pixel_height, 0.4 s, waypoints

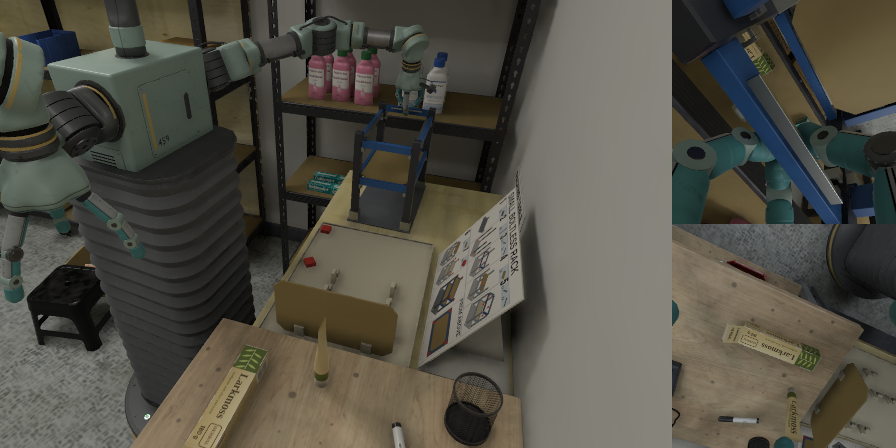R -344 363 446, 0 100 0, 39 0 92, 142, tips 0 -82 147, 71 41 147, -71 41 147. L 258 490 1417, 7 97 23, -32 24 -92, 8, tips 0 17 144, 6 -8 142, -6 -8 142. Base. Camera 781, 2 57 82, 100 -3 0

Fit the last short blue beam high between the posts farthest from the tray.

R072252418500500500500t500500500m500500500 L406112281500500500492t500484492i486512489m512512490 B500500500
